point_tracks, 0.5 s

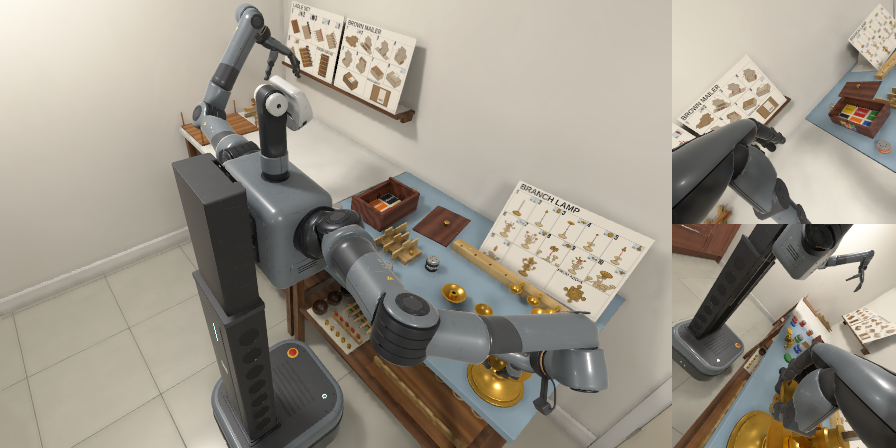R 362 325 865, 4 64 77, -63 -58 51, 11, tips 16 33 122, 25 58 123, 6 61 123, -14 42 56. L -197 -545 1390, -4 77 64, -90 25 -36, 96, tips 17 13 122, 29 -106 123, 6 -107 125, -18 -107 121. Base. Camera 966, 5 -77 -63
0: (510.7, 345.0, 0.772)
1: (499.6, 370.9, 0.857)
2: (488.3, 360.4, 0.872)
3: (0.016, 0.033, 0.122)
4: (0.025, 0.058, 0.123)
5: (0.006, 0.061, 0.123)
6: (-0.014, 0.042, 0.056)
10: (279.7, 38.8, 1.314)
11: (266.0, 75.9, 1.369)
12: (296.1, 72.6, 1.411)
13: (0.017, 0.013, 0.122)
14: (0.029, -0.106, 0.123)
15: (0.006, -0.107, 0.125)
16: (-0.018, -0.107, 0.121)
base: (0.000, 0.000, 0.000)

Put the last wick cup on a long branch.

0: (510.6, 345.0, 0.772)
1: (500.9, 372.0, 0.855)
2: (487.0, 359.2, 0.874)
3: (0.016, 0.028, 0.122)
4: (0.025, 0.062, 0.123)
5: (0.006, 0.064, 0.124)
6: (-0.013, 0.042, 0.056)
10: (279.8, 38.8, 1.314)
11: (266.0, 75.9, 1.369)
12: (296.1, 72.6, 1.411)
